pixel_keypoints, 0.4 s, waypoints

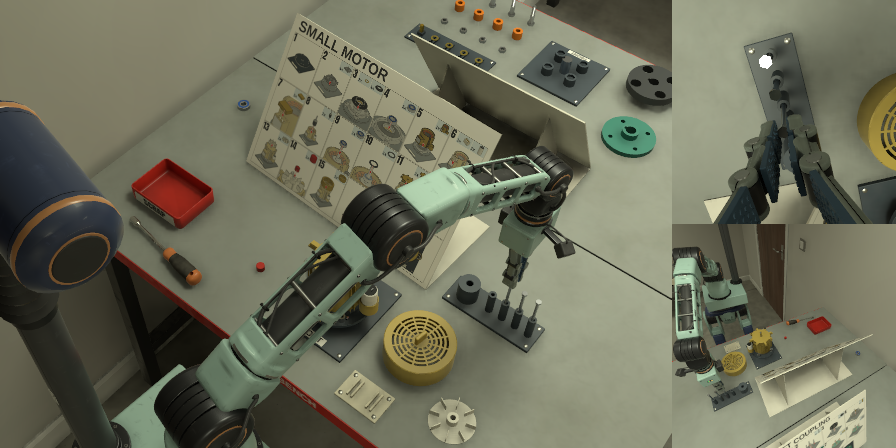R 328 94 1592, -1 62 78, -63 60 -49, 9. Base. Camera 1458, 1 -62 -78

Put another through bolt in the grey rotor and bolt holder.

R686525510677578508670588511
